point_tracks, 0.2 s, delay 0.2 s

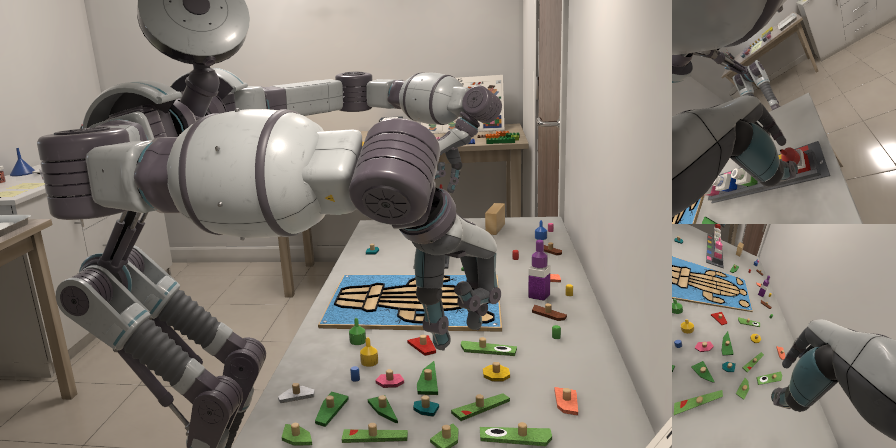R 154 125 803, 8 95 29, 76 -25 60, 25, tips 21 26 154, 23 89 155, 9 54 93. L 292 -102 1791, 8 96 27, 100 -8 -3, 21, tips 25 -30 153, 22 -86 155, 9 -56 81. Base. Camera 557, -8 -95 -29
0: (455.0, 232.3, 0.768)
1: (445.9, 329.6, 0.789)
2: (469.3, 317.2, 0.816)
3: (0.021, 0.026, 0.154)
4: (0.023, 0.089, 0.155)
5: (0.009, 0.054, 0.093)
10: (437.9, 143.8, 1.759)
11: (447.0, 185.9, 1.791)
12: (432.3, 187.1, 1.792)
13: (0.025, -0.030, 0.153)
14: (0.022, -0.086, 0.155)
15: (0.009, -0.056, 0.081)
base: (0.000, 0.000, 0.000)

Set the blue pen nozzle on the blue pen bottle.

0: (454.6, 232.2, 0.768)
1: (445.7, 329.5, 0.789)
2: (469.0, 317.1, 0.816)
3: (0.021, 0.026, 0.153)
10: (453.9, 129.9, 1.717)
11: (463.4, 172.8, 1.753)
12: (447.6, 174.8, 1.746)
13: (0.022, -0.027, 0.153)
14: (0.022, -0.089, 0.155)
15: (0.009, -0.055, 0.088)
